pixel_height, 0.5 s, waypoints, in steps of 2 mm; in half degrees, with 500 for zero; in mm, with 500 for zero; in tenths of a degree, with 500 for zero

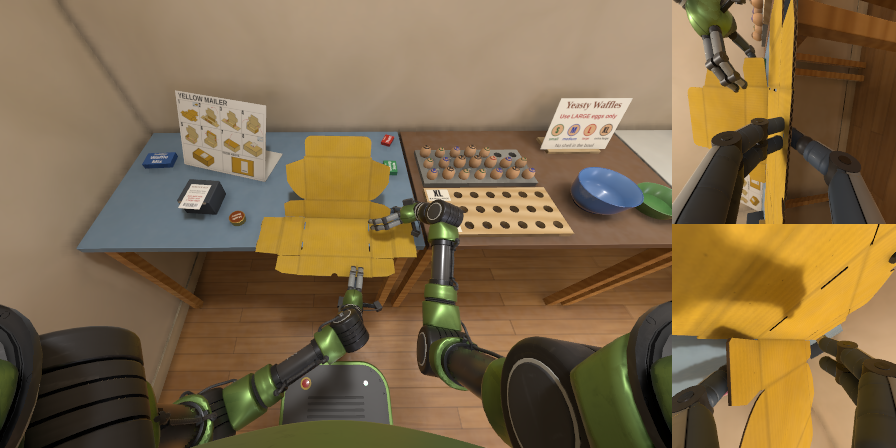R 146 699 508, -82 54 18, -44 -41 -80, 78, tips 0 -49 146, 12 46 147, -12 46 146. L 66 748 331, 16 21 96, -4 98 -20, 0, tips 0 8 144, 12 -6 145, -12 -6 146. Base. Camera 1574, 0 82 57, 100 0 0

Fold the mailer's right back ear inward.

R361223443478527490499t500502500i500500500m500500500 L355271413500500500500t500475485i500522488m500521488 B500500500
